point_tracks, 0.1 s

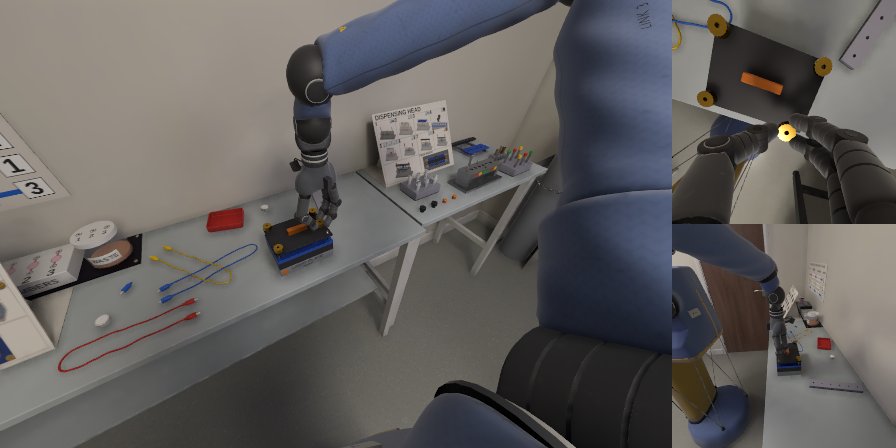R -48 -10 677, 0 75 66, 71 -47 53, 12, tips 0 -18 176, 15 16 177, -15 18 178. Base. Camera 591, 0 -75 -66
0: (315.2, 182.2, 0.597)
1: (313.1, 222.3, 0.668)
2: (321.9, 216.9, 0.685)
3: (0.000, -0.018, 0.176)
4: (0.015, 0.016, 0.177)
5: (-0.015, 0.018, 0.178)
base: (0.000, 0.000, 0.000)

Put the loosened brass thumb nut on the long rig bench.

0: (296.6, 183.4, 0.588)
1: (297.7, 222.4, 0.664)
2: (304.6, 220.0, 0.672)
3: (0.000, -0.007, 0.172)
4: (0.015, 0.010, 0.175)
5: (-0.015, 0.008, 0.175)
